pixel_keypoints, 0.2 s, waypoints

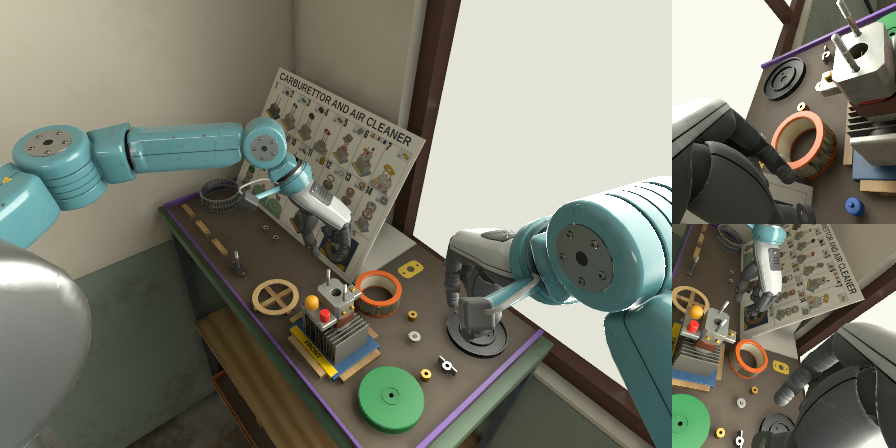R 133 95 448, -4 77 64, -16 -64 75, 15, tips 15 26 124, 15 68 125, 6 43 74. L -16 50 744, -4 77 64, -98 -15 12, 11, tips 15 -28 124, 15 -66 126, 6 -43 74. Base. Camera 620, 4 -77 -64

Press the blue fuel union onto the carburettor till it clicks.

R655504500631654496617610504t501500500i500500500m500500500 L491480533480555530499560529t500500500i500500500m500500500
